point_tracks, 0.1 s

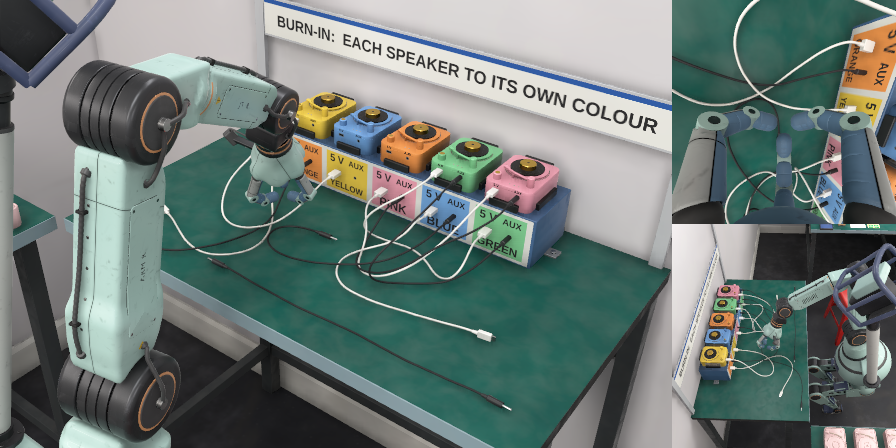R -92 -52 1460, 4 51 86, 86 -46 23, 18, tips 0 -17 132, 15 9 133, -15 9 133. Base. Camera 828, 1 -84 -54
0: (275.4, 153.7, 1.357)
1: (273.1, 198.3, 1.456)
2: (292.1, 188.4, 1.465)
3: (0.000, -0.017, 0.132)
4: (0.015, 0.009, 0.133)
5: (-0.015, 0.009, 0.133)
base: (0.000, 0.000, 0.000)

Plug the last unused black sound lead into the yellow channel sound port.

0: (273.2, 160.0, 1.340)
1: (264.8, 205.8, 1.436)
2: (282.7, 194.6, 1.450)
3: (0.000, -0.018, 0.132)
4: (0.015, 0.009, 0.132)
5: (-0.015, 0.008, 0.133)
